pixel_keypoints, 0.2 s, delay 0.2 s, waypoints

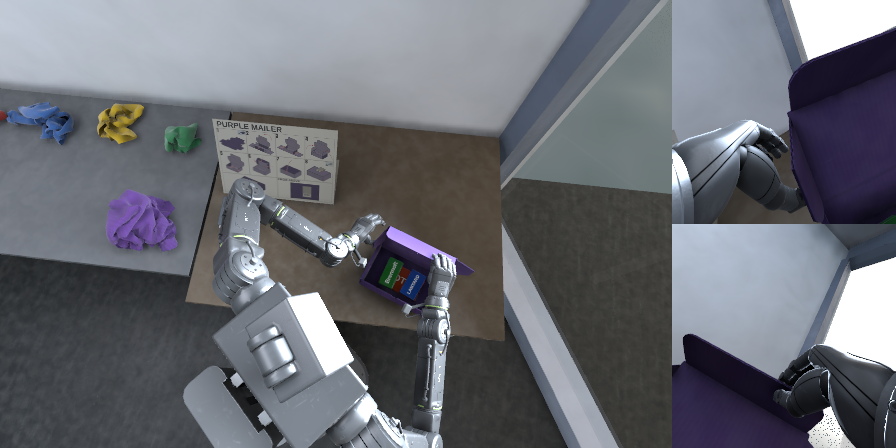R 284 102 1149, 5 -61 79, 25 -76 -61, 0, tips 12 37 102, 17 47 105, 4 47 104, -10 47 102, -22 48 91. L 133 27 1278, 54 16 83, -39 92 8, 51, tips 15 -8 105, 18 -71 106, 3 -72 105, -11 -72 102, -23 -73 92. Base. Camera 1374, -1 -35 -94

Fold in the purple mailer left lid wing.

R603597500595554500598547500t503519489i499485493m500494497r500497499l500500500 L524493508540525494548500502t503500500i500500500m500500500r500500500 B501500500
